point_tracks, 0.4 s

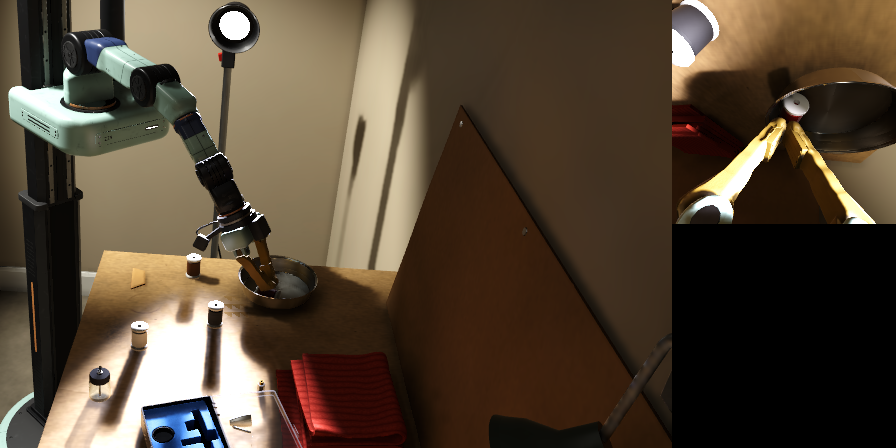R -124 105 1417, 39 88 28, 33 -41 85, 0. Camera 1741, 14 -87 -48
0: (238.8, 223.0, 1.384)
1: (264.6, 283.5, 1.409)
2: (269.0, 278.3, 1.426)

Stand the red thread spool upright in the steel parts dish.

0: (238.4, 224.9, 1.386)
1: (264.3, 285.2, 1.410)
2: (268.7, 280.0, 1.427)
